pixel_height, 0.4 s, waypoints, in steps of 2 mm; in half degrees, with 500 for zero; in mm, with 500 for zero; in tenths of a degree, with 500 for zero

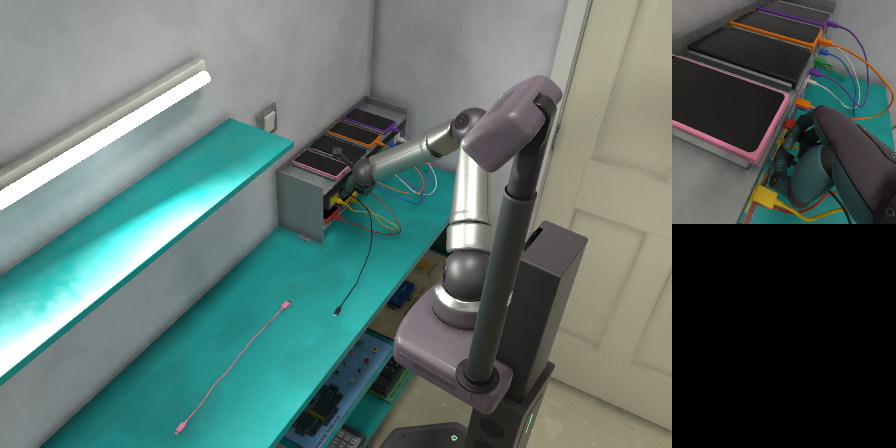R 46 1238 1625, -45 88 18, 48 6 88, 4, tips 19 33 107, 18 59 108, 6 45 62, -10 43 56, -22 42 51. Base. Camera 2165, 1 64 77, 100 -1 0

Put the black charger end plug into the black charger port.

R344193463500500500496t503527479i507474479m500500500r500500500l500500500 B500500500
